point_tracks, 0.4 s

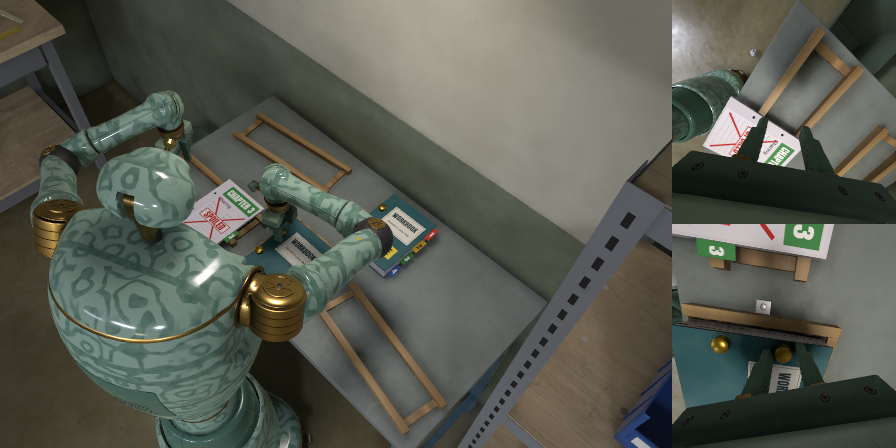R -147 20 1578, 0 59 81, 40 -74 54, 33. L -430 -170 1621, 0 59 81, 37 -75 55, 44. Base. Camera 1353, 1 -59 -81
0: (277.7, 203.3, 1.481)
1: (276.7, 237.7, 1.564)
2: (285.4, 223.3, 1.592)
10: (171.6, 131.6, 1.524)
11: (187.2, 154.4, 1.639)
12: (175.4, 170.4, 1.603)
base: (0.000, 0.000, 0.000)

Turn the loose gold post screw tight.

0: (277.3, 203.6, 1.481)
1: (277.4, 232.6, 1.574)
2: (283.9, 228.9, 1.582)
